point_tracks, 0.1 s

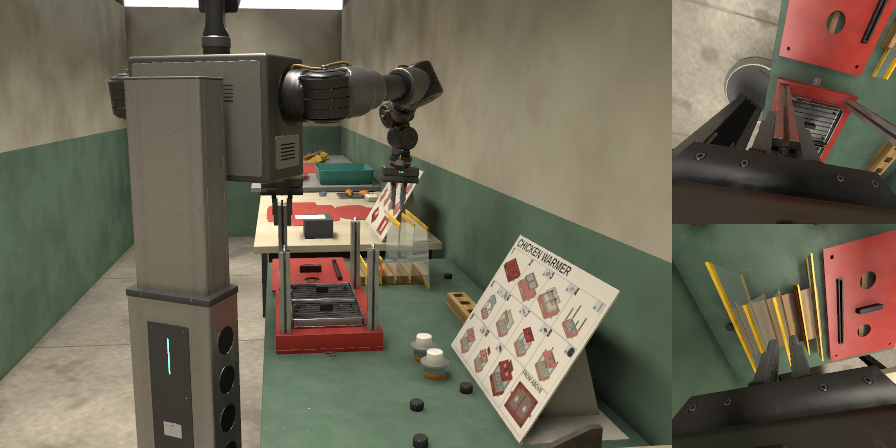R 189 -57 1923, -6 98 19, -99 -4 -10, 16. L -146 -9 1692, 0 98 20, 100 -2 9, 24. Base. Camera 566, 0 -98 -20
0: (399.2, 165.7, 1.900)
1: (401.9, 204.7, 1.925)
2: (390.5, 204.2, 1.921)
10: (280.7, 175.8, 1.668)
11: (289.6, 219.6, 1.694)
12: (273.3, 219.9, 1.690)
base: (0.000, 0.000, 0.000)

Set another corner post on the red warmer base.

0: (399.2, 165.7, 1.900)
1: (401.9, 204.6, 1.925)
2: (390.5, 204.2, 1.921)
10: (280.5, 177.3, 1.669)
11: (284.9, 221.1, 1.694)
12: (277.4, 221.3, 1.692)
